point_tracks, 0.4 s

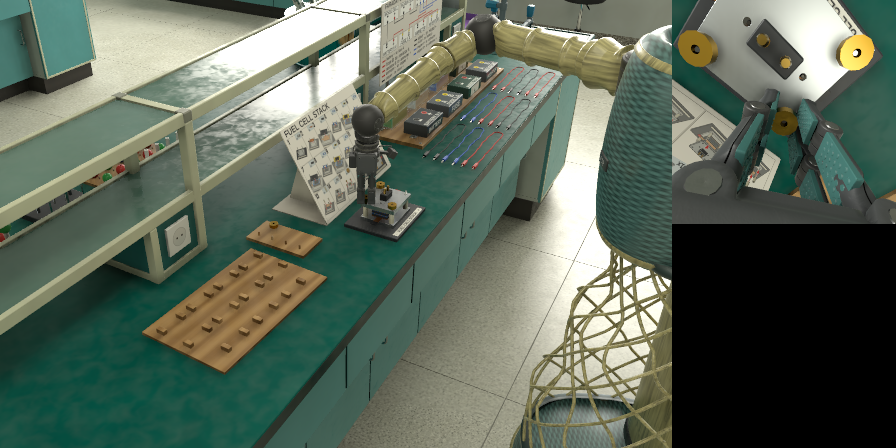R 86 -82 2025, 1 84 54, -6 54 -84, 22. Base. Camera 1934, 0 -85 -53
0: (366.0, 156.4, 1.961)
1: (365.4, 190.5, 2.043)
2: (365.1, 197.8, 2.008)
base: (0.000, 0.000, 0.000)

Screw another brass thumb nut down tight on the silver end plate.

0: (365.9, 156.0, 1.962)
1: (370.1, 191.7, 2.036)
2: (360.3, 196.0, 2.015)
